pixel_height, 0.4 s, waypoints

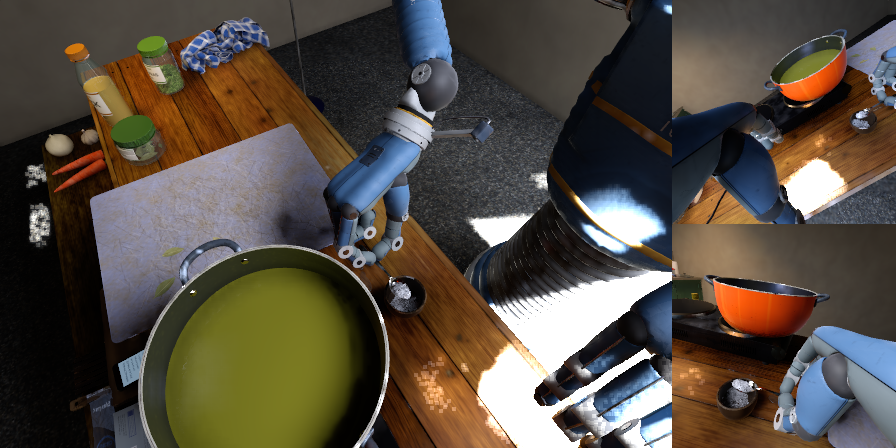R 30 605 338, 3 90 -44, -89 -18 -43, 0, tips 29 62 176, 34 85 179, 11 70 108, -18 66 97. L 294 460 121, 0 100 0, 87 0 50, 154, tips 27 17 196, 37 -167 198, 7 -168 200, -22 -169 194. Camera 649, -5 82 57, 100 6 0

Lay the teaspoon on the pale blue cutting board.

R371254060t500502500i500498499m500500500r500500500 L616356189500500500500
